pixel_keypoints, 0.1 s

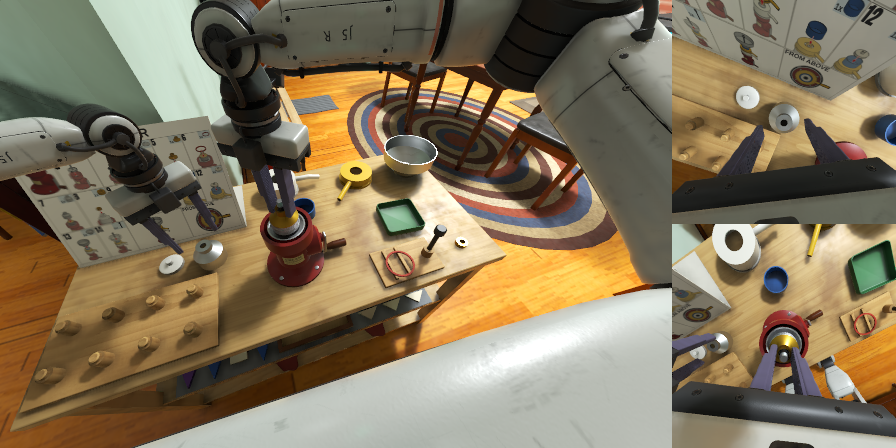R -106 -33 435, 0 62 79, 95 25 -20, 26. L -330 28 523, 0 62 78, 66 -59 47, 75. Base. Head -15 52. Camera 521, 0 -62 -78

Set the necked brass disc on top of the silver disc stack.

R430394500426465509465482491 L329462499
